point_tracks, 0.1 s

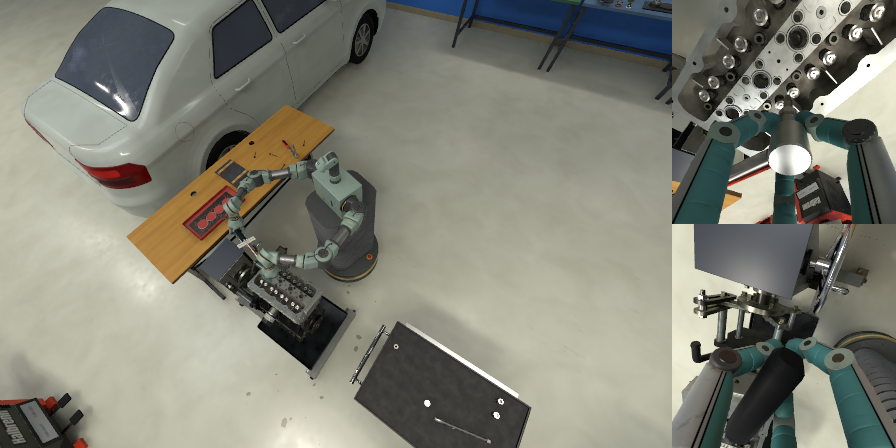R -612 59 1763, -10 65 76, 76 -45 47, 5, tips 0 -10 147, 9 5 147, -9 5 147. L -348 308 1570, -2 62 79, 62 62 -47, 15, tips 0 21 146, 12 -5 146, -12 -6 145. Base. Camera 2515, -9 -49 -87
0: (234.4, 219.9, 1.672)
1: (236.0, 233.3, 1.757)
2: (239.6, 231.5, 1.769)
3: (0.000, -0.010, 0.147)
4: (0.009, 0.005, 0.147)
5: (-0.009, 0.005, 0.147)
10: (269.3, 267.5, 1.475)
11: (274.5, 280.3, 1.561)
12: (271.3, 275.8, 1.578)
13: (0.000, 0.021, 0.146)
14: (0.012, -0.005, 0.146)
15: (-0.012, -0.006, 0.145)
base: (0.000, 0.000, 0.000)

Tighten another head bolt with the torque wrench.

0: (234.4, 219.6, 1.670)
1: (236.2, 232.9, 1.756)
2: (239.3, 231.4, 1.766)
3: (-0.001, -0.008, 0.146)
4: (0.009, 0.005, 0.146)
5: (-0.007, 0.001, 0.146)
10: (269.4, 267.2, 1.474)
11: (275.1, 280.7, 1.557)
12: (270.9, 274.9, 1.579)
13: (0.001, -0.014, 0.123)
14: (-0.018, 0.023, 0.113)
15: (0.015, 0.013, 0.123)
base: (0.001, -0.005, 0.000)
